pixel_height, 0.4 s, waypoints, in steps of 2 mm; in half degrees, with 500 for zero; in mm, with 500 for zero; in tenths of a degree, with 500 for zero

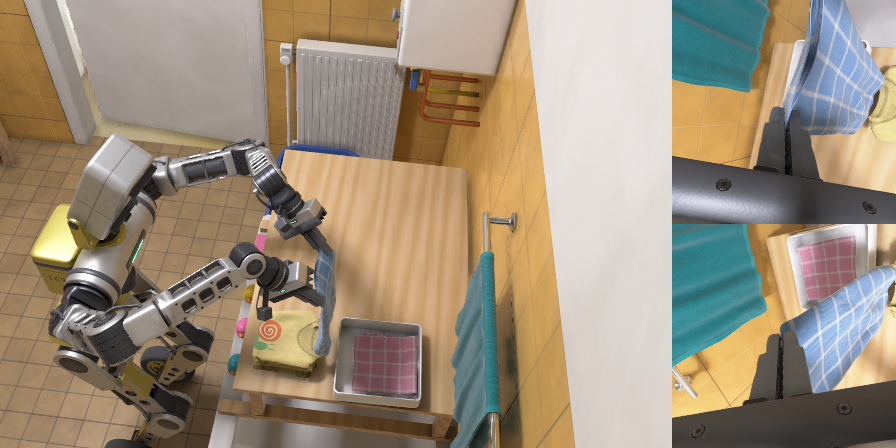R 9 1263 795, 67 74 4, -74 67 8, 2. L 25 1263 930, 60 71 -38, -74 67 8, 2. Base. Camera 2484, 3 78 62, 100 -4 0

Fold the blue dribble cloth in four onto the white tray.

R319299612497504501498 L329251609497504500498 B500500500
